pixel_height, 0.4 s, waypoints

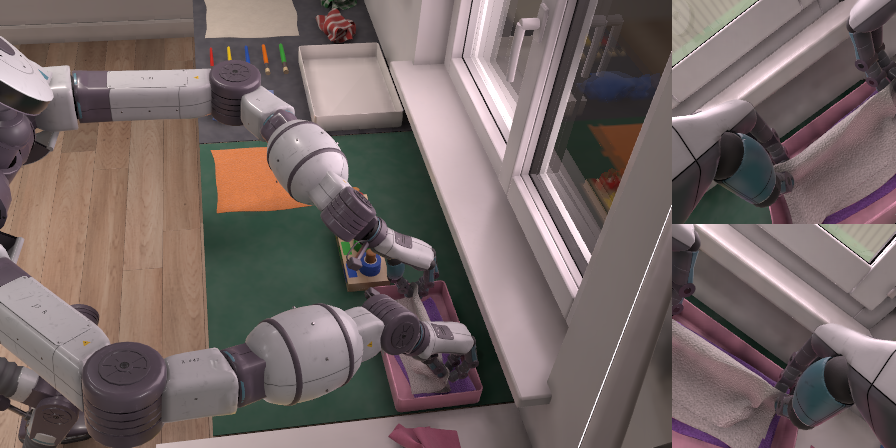R 262 1218 879, 12 99 4, 96 -12 26, 0, tips 21 51 152, 30 70 155, 5 68 154. L 214 1216 1078, 15 99 1, -99 15 -5, 0, tips 22 -50 152, 29 -69 154, 6 -66 152. Base. Camera 1287, 3 69 72, 100 -4 0

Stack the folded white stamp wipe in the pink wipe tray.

R446373053502500494500t501509497i500492497m500497499 L418294056500500495501t501491497i500508497m500500500 B500500500
